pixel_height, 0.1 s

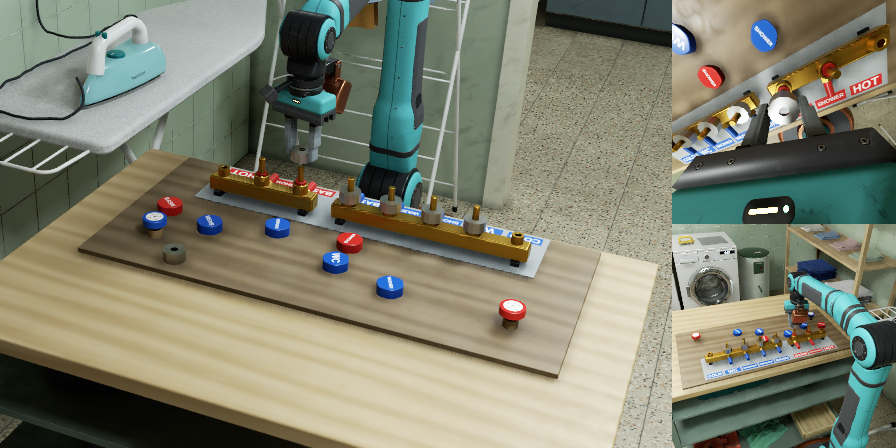R -13 862 1841, 0 100 0, -82 0 58, 39. Base. Camera 1004, 3 48 88, 100 -6 0

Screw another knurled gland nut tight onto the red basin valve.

R301156130500500500490 B500500500
